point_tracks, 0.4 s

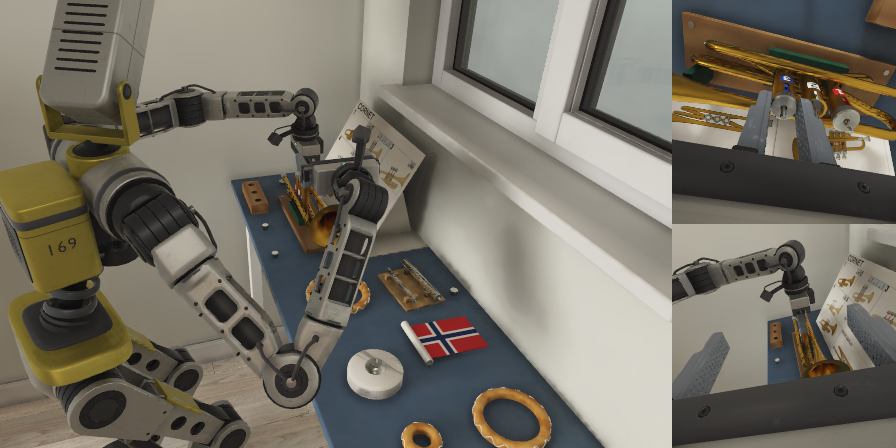R -10 -128 1013, -26 -44 86, 97 -13 22, 110. L -81 -114 1398, -2 85 52, -32 -50 80, 24. Base. Camera 763, 2 -86 -52
0: (347.7, 179.0, 0.910)
1: (296.3, 159.2, 0.999)
2: (362.6, 152.1, 1.028)
10: (303.9, 136.5, 1.336)
11: (301.9, 175.9, 1.416)
12: (306.5, 183.1, 1.381)
base: (0.000, 0.000, 0.000)

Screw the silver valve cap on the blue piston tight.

0: (347.7, 179.0, 0.910)
1: (296.3, 159.3, 0.999)
2: (362.6, 152.1, 1.028)
10: (304.3, 136.5, 1.336)
11: (304.2, 177.8, 1.407)
12: (304.9, 181.3, 1.390)
